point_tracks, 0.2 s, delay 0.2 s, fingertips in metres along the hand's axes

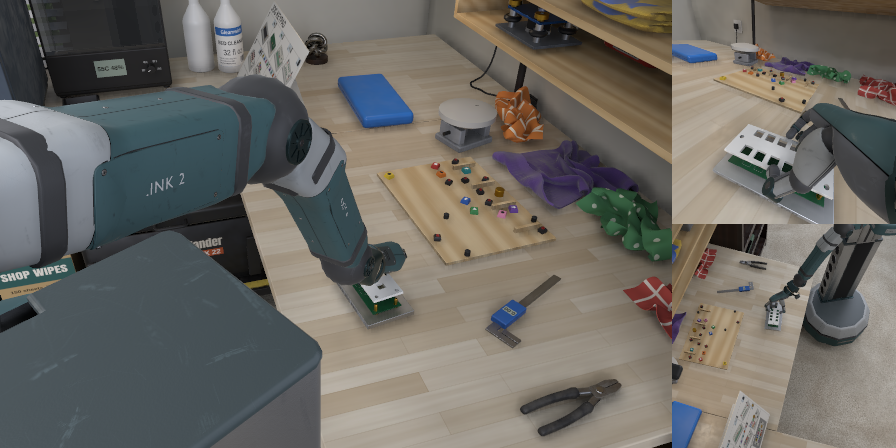R 61 86 1086, -25 38 89, 90 -26 36, 32, tips 18 14 111, 15 79 110, 7 44 63. Base. Camera 761, 2 -81 -59
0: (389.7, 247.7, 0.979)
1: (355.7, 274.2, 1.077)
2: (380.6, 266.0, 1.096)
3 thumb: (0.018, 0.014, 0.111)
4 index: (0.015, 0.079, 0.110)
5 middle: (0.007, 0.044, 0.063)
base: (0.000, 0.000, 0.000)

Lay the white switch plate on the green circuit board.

0: (389.4, 251.5, 0.984)
1: (359.0, 276.3, 1.084)
2: (376.7, 270.4, 1.098)
3 thumb: (0.018, 0.035, 0.105)
4 index: (0.018, 0.059, 0.103)
5 middle: (0.007, 0.045, 0.063)
